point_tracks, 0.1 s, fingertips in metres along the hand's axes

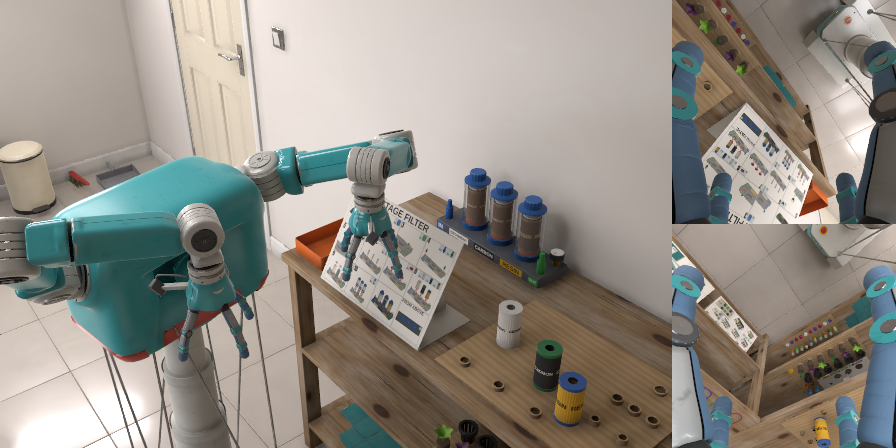R -207 192 1290, 4 85 52, 69 -40 60, 126, tips 0 -73 123, 72 0 123, 0 72 123, -72 0 123. L 71 73 1500, 5 85 52, -69 40 -60, 126, tips 0 73 123, 73 0 123, 0 -73 123, -73 0 123. Base. Camera 1259, -5 -85 -52
0: (207.0, 276.8, 1.228)
1: (182.2, 354.1, 1.246)
2: (248.1, 313.0, 1.334)
3 thumb: (0.000, -0.073, 0.123)
4 index: (0.072, 0.000, 0.123)
5 middle: (0.000, 0.072, 0.123)
6 ring: (-0.072, 0.000, 0.123)
10: (368.6, 207.8, 1.438)
11: (345.4, 274.9, 1.456)
12: (393.1, 243.9, 1.544)
13 thumb: (0.000, 0.073, 0.123)
14 index: (0.073, 0.000, 0.123)
15 middle: (0.000, -0.073, 0.123)
16 ring: (-0.073, 0.000, 0.123)
base: (0.000, 0.000, 0.000)

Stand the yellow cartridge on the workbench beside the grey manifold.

0: (207.5, 276.4, 1.229)
1: (182.7, 353.8, 1.247)
2: (248.5, 312.7, 1.335)
10: (368.9, 207.5, 1.439)
11: (345.6, 274.6, 1.457)
12: (393.2, 243.6, 1.545)
base: (0.062, -0.002, 0.098)
